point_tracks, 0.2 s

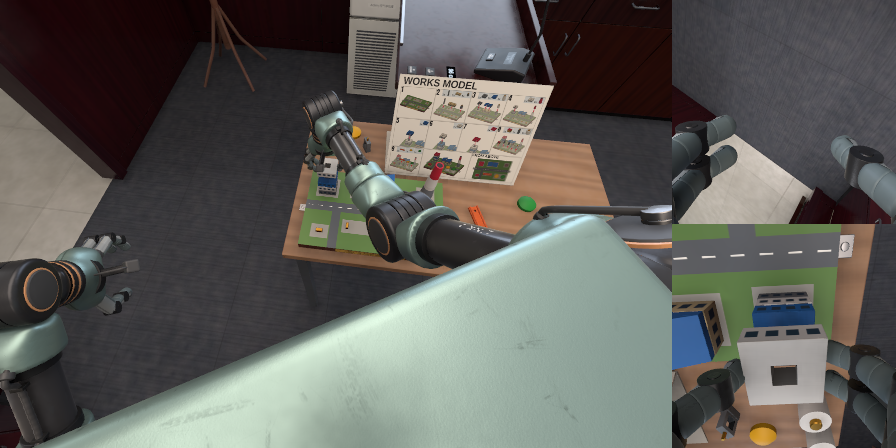R -23 -166 869, 2 31 95, -99 -11 6, 49, tips 0 -33 145, 12 33 147, -12 33 146. L -388 83 548, -18 4 98, 18 98 -1, 66, tips 0 42 145, 12 -41 147, -12 -41 147. Base. Camera 830, 0 -46 -89
0: (324.6, 141.3, 0.755)
1: (338.8, 166.2, 0.867)
2: (314.9, 163.7, 0.871)
3: (0.000, -0.033, 0.145)
4: (0.012, 0.033, 0.147)
5: (-0.012, 0.033, 0.146)
10: (75.2, 278.7, 0.430)
11: (123.7, 292.6, 0.548)
12: (115.1, 245.9, 0.548)
13: (0.000, 0.042, 0.145)
14: (0.012, -0.041, 0.147)
15: (-0.012, -0.041, 0.147)
base: (0.000, 0.000, 0.000)

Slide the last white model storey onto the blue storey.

0: (324.9, 144.1, 0.765)
1: (336.2, 168.0, 0.877)
2: (317.9, 166.1, 0.880)
3: (0.000, -0.020, 0.142)
4: (0.012, 0.022, 0.144)
5: (-0.012, 0.023, 0.144)
10: (75.3, 278.5, 0.430)
11: (123.7, 292.8, 0.548)
12: (115.0, 245.6, 0.549)
13: (0.000, 0.043, 0.145)
14: (0.012, -0.042, 0.147)
15: (-0.012, -0.040, 0.147)
